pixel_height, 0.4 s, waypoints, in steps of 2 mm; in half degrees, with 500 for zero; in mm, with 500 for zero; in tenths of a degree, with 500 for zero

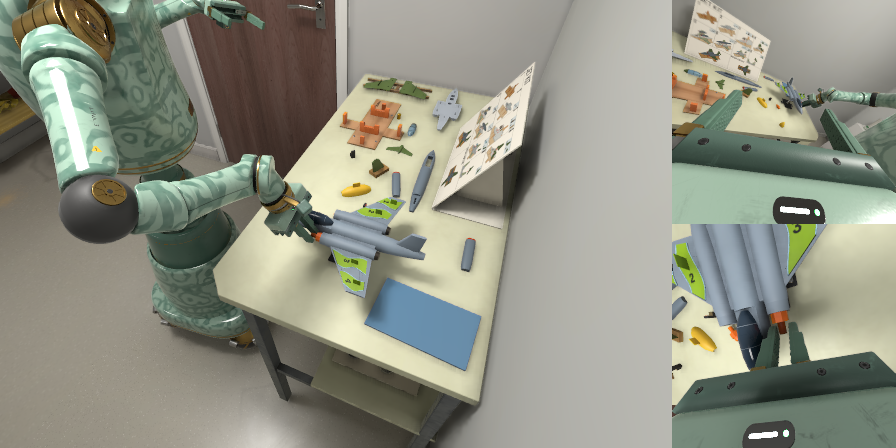R -73 664 555, 43 90 2, -40 21 -89, 15. L -272 412 1142, 71 12 -70, -63 -35 -70, 110. Base. Camera 1540, -1 75 66, 100 2 0

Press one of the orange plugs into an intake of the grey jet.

R307228446500500500500 L244022564 B500500500
